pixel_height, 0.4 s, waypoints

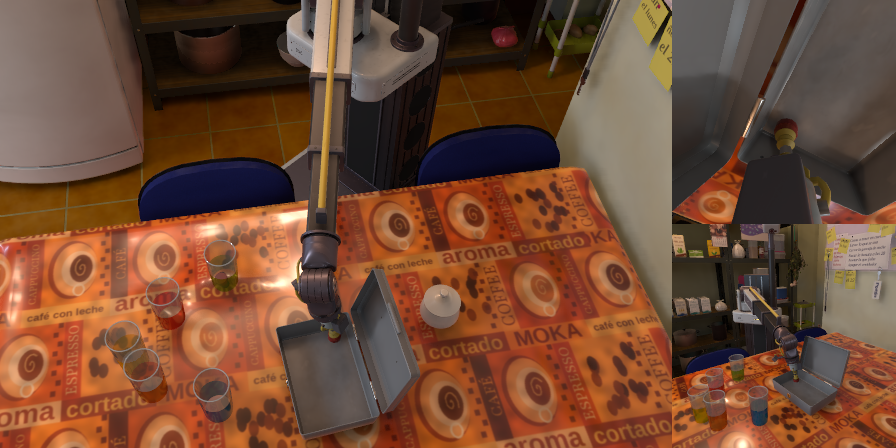R 26 1356 701, 19 98 -3, -56 8 -82, 0. Camera 1378, 2 81 59, 100 -2 0

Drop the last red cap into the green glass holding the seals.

R333333016
